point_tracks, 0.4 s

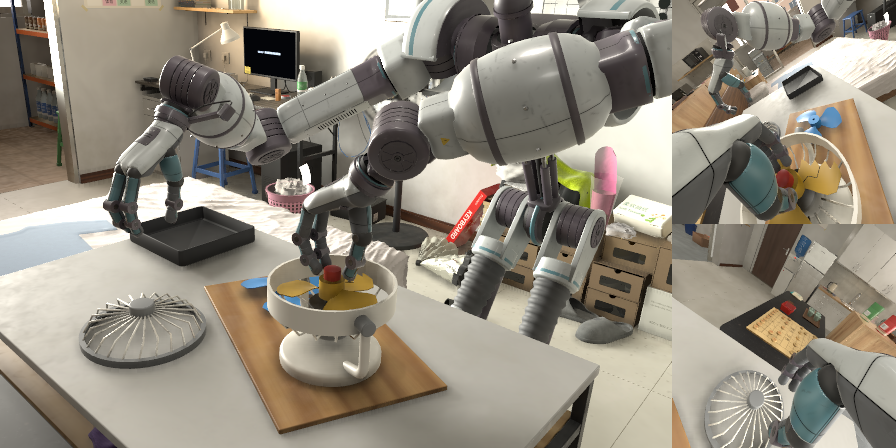R -324 -9 1079, -3 94 35, -64 26 -73, 57, tips 21 19 153, 34 96 155, 9 96 154. L -2 64 971, -2 94 35, 81 22 -54, 33, tips 22 -31 153, 33 -85 155, 9 -85 154. Camera 586, 3 -93 -36
0: (145.3, 151.3, 1.037)
1: (169.0, 212.6, 1.107)
2: (131.8, 223.5, 1.051)
3: (0.021, 0.019, 0.153)
4: (0.034, 0.096, 0.155)
5: (0.009, 0.096, 0.154)
10: (335.8, 191.4, 0.929)
11: (347.8, 268.1, 0.957)
12: (320.5, 259.4, 0.986)
13: (0.022, -0.031, 0.153)
14: (0.033, -0.085, 0.155)
15: (0.009, -0.085, 0.154)

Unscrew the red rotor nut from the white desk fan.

0: (145.0, 151.5, 1.037)
1: (168.9, 212.8, 1.107)
2: (131.6, 223.7, 1.052)
10: (335.8, 191.8, 0.930)
11: (339.7, 270.7, 0.949)
12: (328.2, 257.2, 0.996)
13: (0.021, -0.031, 0.153)
15: (0.009, -0.086, 0.154)
